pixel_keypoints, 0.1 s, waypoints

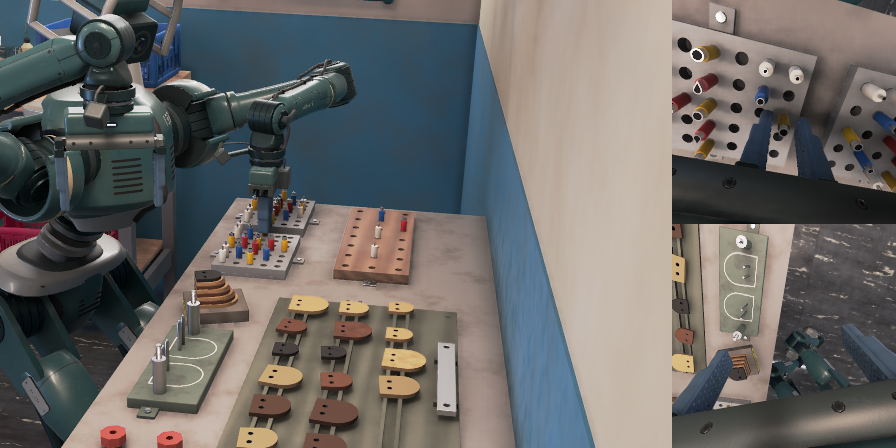R -299 -34 1234, -4 94 33, -96 5 -28, 110. L -136 -1 1769, -5 94 34, 11 -33 94, 24. Base. Camera 640, 4 -94 -33

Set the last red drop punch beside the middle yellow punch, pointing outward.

R274329500 L430406499430489501426503498 B500500500
